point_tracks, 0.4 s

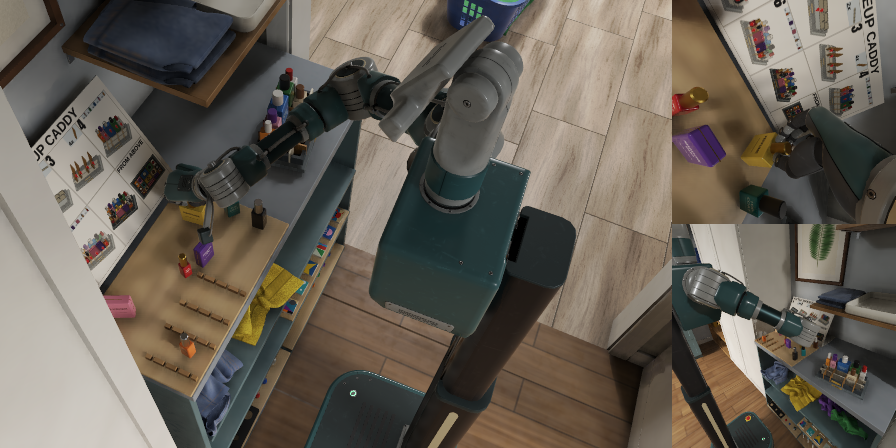R -306 -51 1475, 2 16 99, -98 -20 5, 13, tips 16 33 124, 23 62 125, 6 59 125, -10 40 63, -21 40 58. Base. Camera 1321, 6 -54 -84
0: (176.9, 187.2, 1.356)
1: (198.3, 200.5, 1.474)
2: (183.4, 197.5, 1.475)
3: (0.016, 0.033, 0.124)
4: (0.023, 0.062, 0.125)
5: (0.006, 0.059, 0.125)
6: (-0.010, 0.040, 0.063)
7: (-0.021, 0.040, 0.058)
base: (0.000, 0.000, 0.000)

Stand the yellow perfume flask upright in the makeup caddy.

0: (176.2, 182.2, 1.344)
1: (194.9, 195.4, 1.461)
2: (185.7, 193.6, 1.463)
3: (0.017, 0.055, 0.116)
4: (0.021, 0.050, 0.121)
5: (0.006, 0.049, 0.121)
6: (-0.010, 0.040, 0.059)
7: (-0.021, 0.040, 0.054)
